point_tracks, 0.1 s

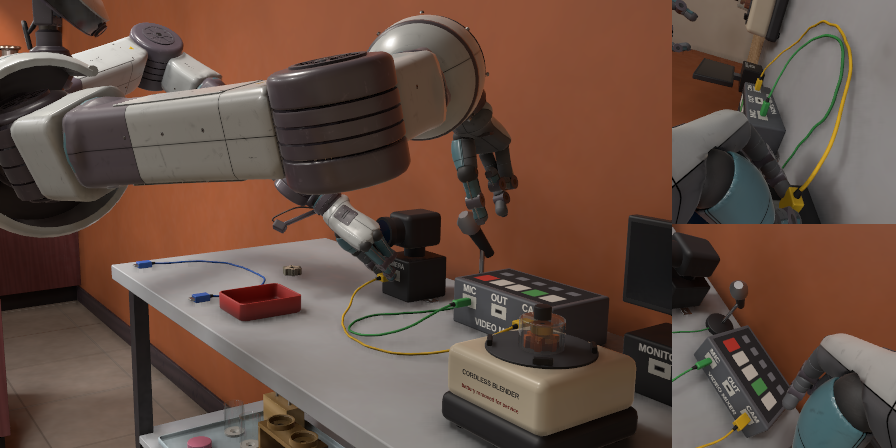R 238 -24 1252, 17 98 7, 60 -16 78, 30, tips 21 23 153, 22 93 154, 9 54 93. L 99 94 1639, 55 71 43, -53 -10 84, 5, tips 22 -40 152, 25 -74 154, 9 -56 79. Base. Camera 462, 0 -98 -19
0: (477.6, 129.5, 1.244)
1: (482.4, 209.4, 1.233)
2: (497.2, 204.8, 1.272)
3: (0.021, 0.023, 0.153)
4: (0.022, 0.093, 0.154)
5: (0.009, 0.054, 0.093)
10: (351.6, 227.6, 1.587)
11: (380.6, 269.0, 1.649)
12: (387.7, 270.9, 1.628)
13: (0.022, -0.040, 0.152)
14: (0.025, -0.074, 0.154)
15: (0.009, -0.056, 0.079)
base: (0.000, 0.000, 0.000)

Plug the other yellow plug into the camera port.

0: (479.6, 130.9, 1.246)
1: (484.2, 210.7, 1.234)
2: (498.9, 206.1, 1.274)
3: (0.022, 0.023, 0.153)
10: (356.5, 229.6, 1.594)
11: (386.0, 270.8, 1.655)
12: (391.8, 272.3, 1.638)
13: (0.028, -0.087, 0.129)
14: (0.033, -0.029, 0.128)
15: (0.009, -0.056, 0.080)
